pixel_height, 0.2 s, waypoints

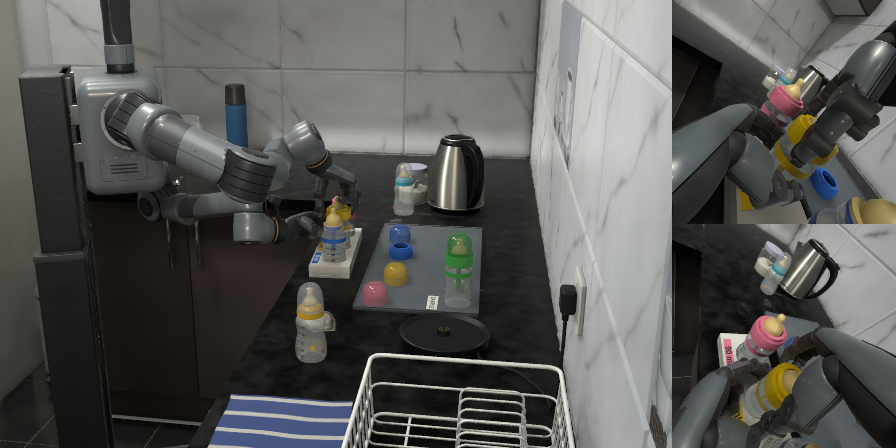R -8 609 1917, -1 100 0, 77 0 63, 66, tips 17 5 123, 27 88 125, 6 88 125, -13 40 67. L -3 662 1917, 95 26 -15, -16 0 -99, 48, tips 16 -12 123, 26 -76 124, 6 -77 124, -14 -43 57. Base. Camera 727, 0 32 95, 100 1 0

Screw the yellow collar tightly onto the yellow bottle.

R335209120501451500499t500499500i500500500m500500500r500500500 L337231065500500500485t504456486i498522494m500521493r500501500 B500500500
